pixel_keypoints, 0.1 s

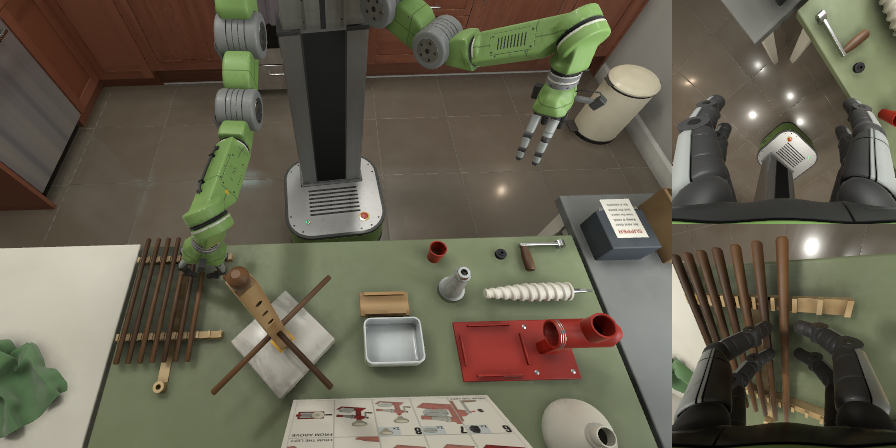R -337 111 886, -35 48 81, 94 15 32, 22, tips 19 -20 146, 18 19 146, -18 19 146, -18 -19 147. L 499 -207 853, 16 61 78, -63 67 -39, 126, tips 18 74 147, 18 -74 147, -18 -74 147, -18 74 147. Base. Camera 854, -2 -50 -86

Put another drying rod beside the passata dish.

R370537512358564509379568512t500500500i500500500m500500500r500500500 L718307500690399500714347500 B500500500
